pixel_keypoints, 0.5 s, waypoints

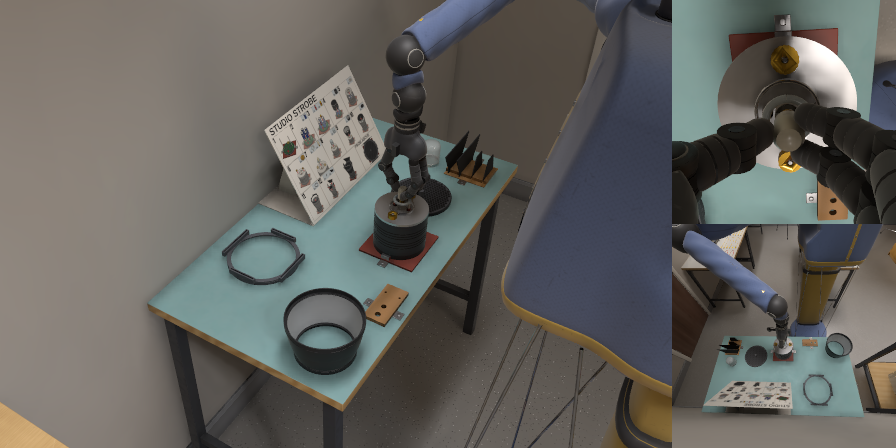R 167 -92 1836, 0 77 64, 78 40 -48, 12, tips 0 -18 176, 15 17 178, -15 16 178. Base. Camera 2070, 0 -76 -65

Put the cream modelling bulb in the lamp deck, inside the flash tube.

R568385500564440501565447500t500508497i500494498m500491497 B500501500
